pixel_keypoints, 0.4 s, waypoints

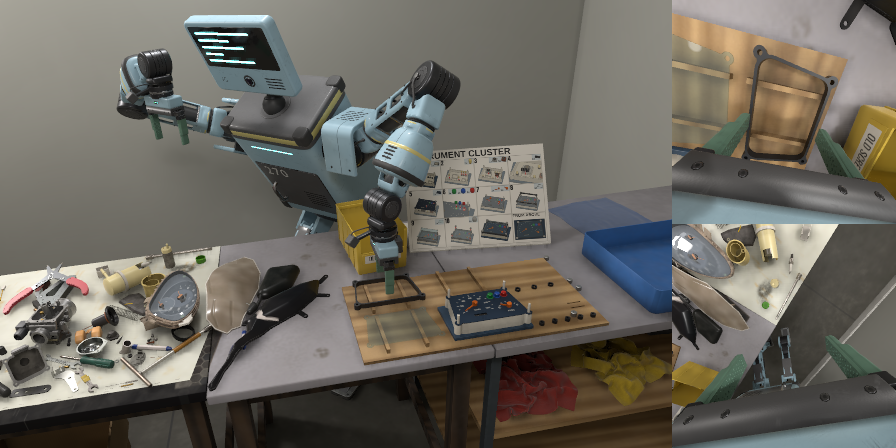R -475 -250 1468, 7 89 45, -81 -22 55, 110. L 125 139 1303, 8 88 46, -15 -45 88, 92. Base. Camera 792, -7 -89 -46

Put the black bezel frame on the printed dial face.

R327308500 L547533510543573515554615504 B500500500
